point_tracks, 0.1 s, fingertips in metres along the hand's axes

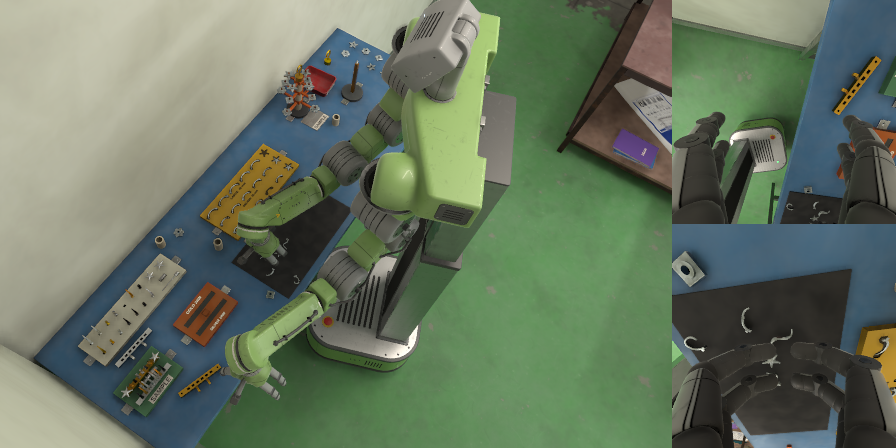R -206 82 1606, 3 32 95, -78 -58 22, 14, tips 18 -15 130, 18 15 131, -18 15 131, -18 -15 130. L -208 386 1339, -9 46 88, -92 -37 11, 126, tips 18 74 147, 18 -74 147, -18 -74 147, -18 74 147. Base. Camera 1505, 9 -46 -88
0: (260.4, 238.6, 1.493)
1: (270.9, 253.5, 1.603)
2: (262.5, 246.9, 1.610)
3 thumb: (0.018, -0.015, 0.130)
4 index: (0.018, 0.015, 0.131)
5 middle: (-0.018, 0.015, 0.131)
6 ring: (-0.018, -0.015, 0.130)
10: (249.5, 365.6, 1.233)
11: (225.9, 364.9, 1.346)
12: (278.6, 388.4, 1.331)
13 thumb: (0.018, 0.074, 0.147)
14 index: (0.018, -0.074, 0.147)
15 middle: (-0.018, -0.074, 0.147)
16 ring: (-0.018, 0.074, 0.147)
base: (0.000, 0.000, 0.000)

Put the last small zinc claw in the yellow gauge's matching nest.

0: (266.9, 248.1, 1.485)
1: (277.3, 262.9, 1.594)
2: (268.7, 256.3, 1.602)
4 index: (0.018, 0.016, 0.131)
10: (249.5, 365.6, 1.233)
11: (225.9, 364.8, 1.346)
12: (278.6, 388.3, 1.331)
